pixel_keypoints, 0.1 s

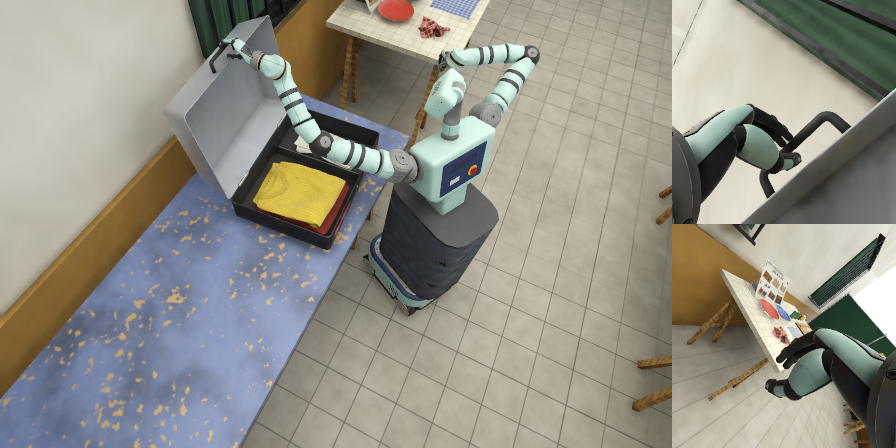R 480 -721 1918, -3 27 96, 1 -96 27, 26, tips 13 20 104, 18 58 105, 4 59 105. L -378 -597 1456, -82 -5 58, 43 61 66, 19, tips 13 -24 104, 18 -55 105, 3 -56 105. Base. Camera 1536, 4 -51 -86

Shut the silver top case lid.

R611237500604270500603257500 L414232502392248500387237505t501495499i500503500m500502500 B500500500
